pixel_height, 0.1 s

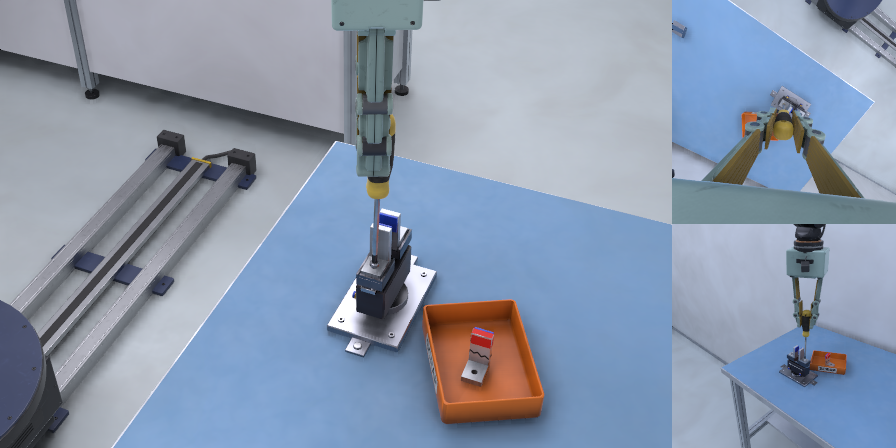R 32 617 844, 0 100 0, 0 0 100, 31. Camera 881, -1 65 76, 100 1 0

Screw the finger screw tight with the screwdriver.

R373143261500540499469
